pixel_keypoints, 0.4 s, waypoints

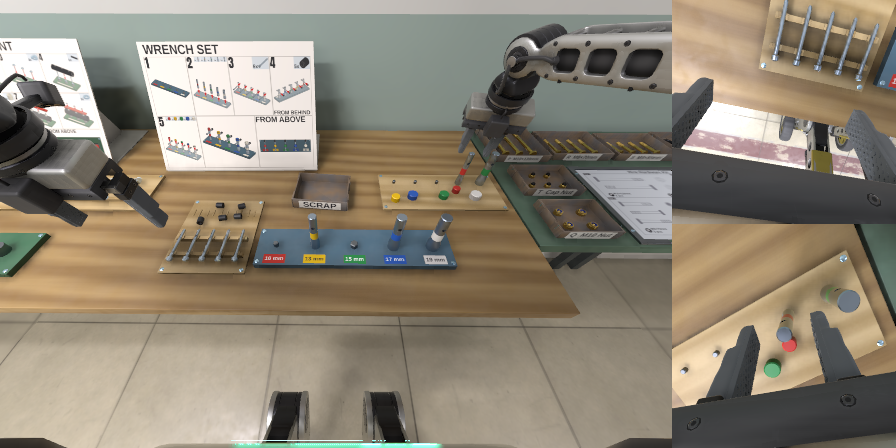R 322 -175 564, 7 43 90, 96 22 -18, 44. L -314 -10 348, 0 50 86, 100 1 0, 110. Base. Head 0 50. Camera 429, 0 -64 -77

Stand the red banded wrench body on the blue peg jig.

R657340545617398536645405537 B500500500
